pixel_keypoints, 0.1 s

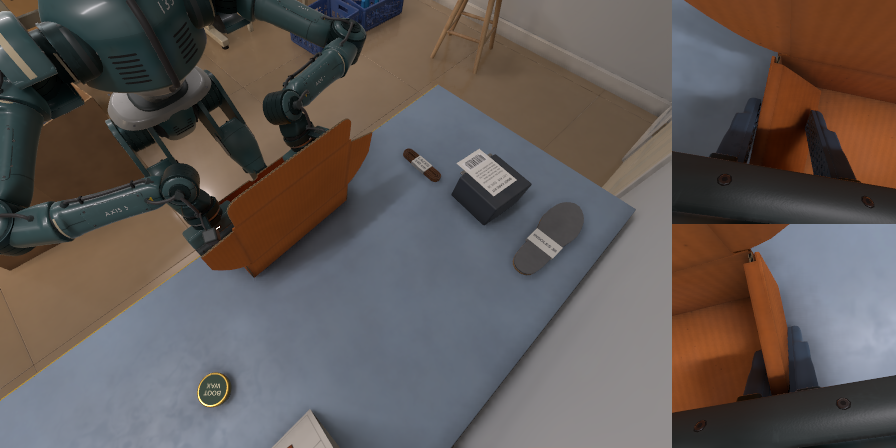R -212 76 732, 32 71 63, -72 62 -32, 9. L -15 -99 790, 43 62 66, -70 69 -19, 42. Base. Camera 1476, -1 -48 -88

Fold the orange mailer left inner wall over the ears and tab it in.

R373494505408546501400555506 L470381514489447517502427511 B500500500
